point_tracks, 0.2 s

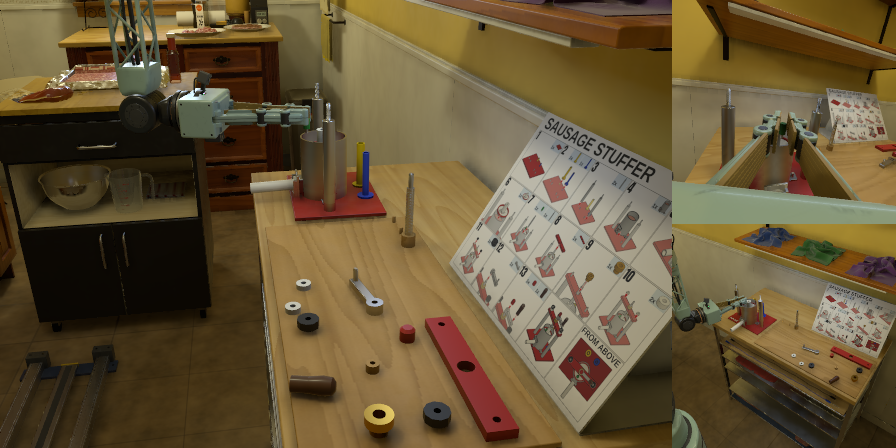R -79 -228 1288, 99 5 -12, -13 42 -90, 12. Base. Camera 1378, -1 -91 -41
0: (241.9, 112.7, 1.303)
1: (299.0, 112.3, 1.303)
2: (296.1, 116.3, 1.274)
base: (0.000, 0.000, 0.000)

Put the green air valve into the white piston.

0: (243.1, 119.1, 1.309)
1: (299.9, 118.5, 1.312)
2: (297.8, 122.0, 1.285)
